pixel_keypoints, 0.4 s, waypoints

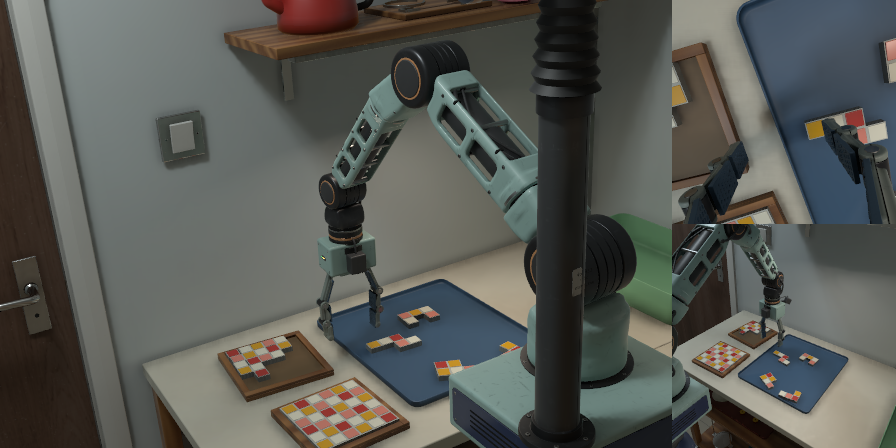R 31 193 1680, 7 92 38, 91 -22 36, 86. Base. Camera 882, -8 -92 -38

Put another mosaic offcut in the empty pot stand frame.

R541563512520655512568634512 B500500500
